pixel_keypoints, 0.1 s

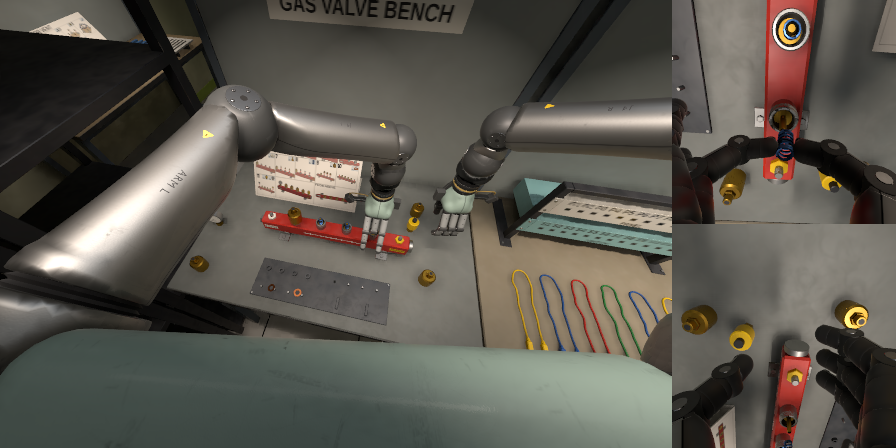R 310 -11 682, -1 55 84, -3 84 -55, 55, tips 0 -37 144, 23 35 146, 0 36 147, -23 36 147. L 120 0 719, 1 54 84, 22 -82 52, 10, tips 0 16 128, 23 -86 141, 0 -12 131, -23 -90 139. Base. Head 2 57. Camera 747, 0 -54 -84

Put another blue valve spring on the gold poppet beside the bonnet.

R620454500600476504605511497t500499500i500500500m500500500r500500500 L543467507538498502536506510t500498499i500499500m500504498r500497498 B500500500
